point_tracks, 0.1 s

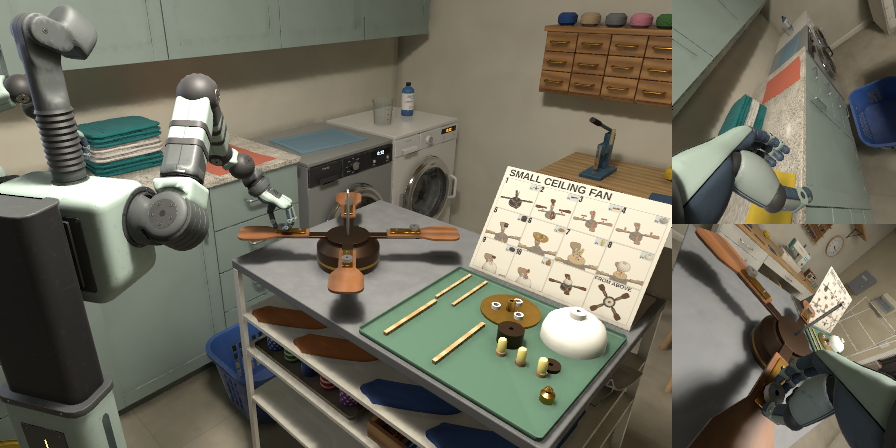R -151 3 1417, 2 90 43, 99 3 -11, 22, tips 12 20 105, 18 56 106, 3 53 106, -10 47 103. L -737 -183 1447, 2 91 42, -11 42 -90, 48, tips 13 -9 104, 17 -70 106, 4 -70 105, -10 -71 103. Base. Camera 712, -1 -91 -42
0: (278.6, 183.9, 1.366)
1: (274.1, 223.7, 1.420)
2: (288.8, 224.1, 1.415)
3: (0.012, 0.020, 0.105)
4: (0.018, 0.056, 0.106)
5: (0.003, 0.053, 0.106)
6: (-0.010, 0.047, 0.103)
10: (68.5, 117.7, 1.396)
11: (71.5, 163.0, 1.416)
12: (85.1, 155.8, 1.478)
13: (0.013, -0.009, 0.104)
14: (0.017, -0.070, 0.106)
15: (0.004, -0.070, 0.105)
16: (-0.010, -0.071, 0.103)
base: (0.000, 0.000, 0.000)

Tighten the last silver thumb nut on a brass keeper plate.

0: (278.2, 183.9, 1.368)
1: (273.0, 223.6, 1.421)
2: (288.7, 224.1, 1.416)
3: (0.013, 0.018, 0.105)
4: (0.018, 0.058, 0.106)
5: (0.003, 0.055, 0.106)
6: (-0.010, 0.050, 0.103)
10: (68.5, 117.8, 1.396)
11: (71.5, 163.1, 1.416)
12: (85.1, 155.8, 1.478)
14: (0.018, -0.070, 0.105)
15: (0.003, -0.070, 0.106)
